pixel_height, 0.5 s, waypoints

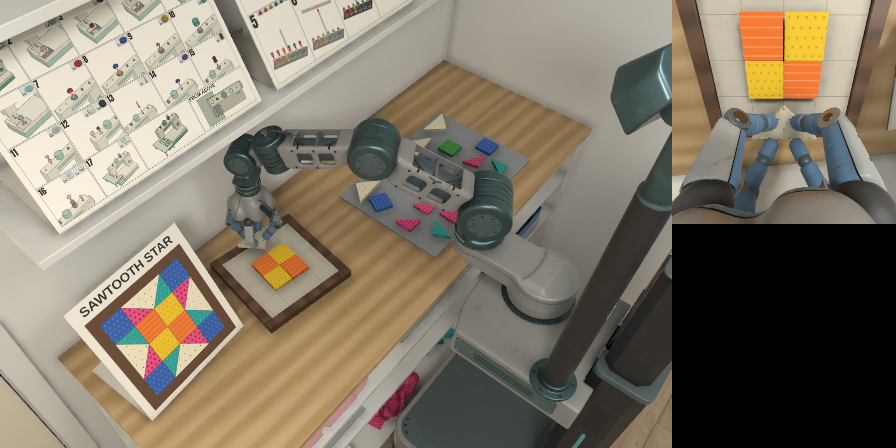R -204 1162 967, 0 100 0, -100 0 6, 30, tips 0 -25 158, 25 0 158, 0 24 157, -24 0 157. Base. Camera 1229, 0 76 65, 100 1 0

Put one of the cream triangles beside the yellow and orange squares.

R256237052500500500485t500505498i494500497m500494498r505500498 B500500500
